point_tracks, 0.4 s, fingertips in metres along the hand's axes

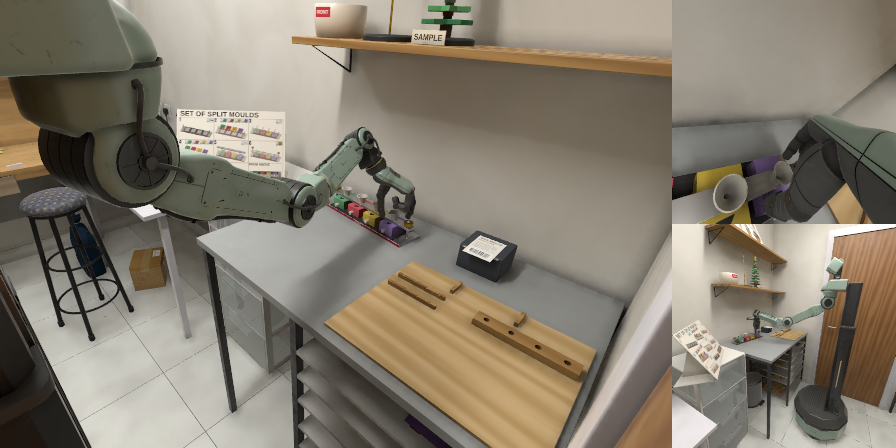R 191 -34 1157, 0 88 47, 99 6 -10, 40, tips 19 15 149, 19 95 150, 8 53 87, -13 48 79. Base. Camera 594, 3 -88 -48
0: (397.9, 176.9, 1.101)
1: (385.3, 211.9, 1.161)
2: (404.4, 212.9, 1.154)
3 thumb: (0.019, 0.015, 0.149)
4 index: (0.019, 0.095, 0.150)
5 middle: (0.008, 0.053, 0.087)
6 ring: (-0.013, 0.048, 0.079)
base: (0.000, 0.000, 0.000)

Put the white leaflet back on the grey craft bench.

0: (398.0, 176.3, 1.100)
1: (385.6, 211.3, 1.160)
2: (404.2, 212.3, 1.153)
3 thumb: (0.019, 0.016, 0.149)
4 index: (0.019, 0.096, 0.150)
5 middle: (0.008, 0.053, 0.090)
6 ring: (-0.013, 0.049, 0.079)
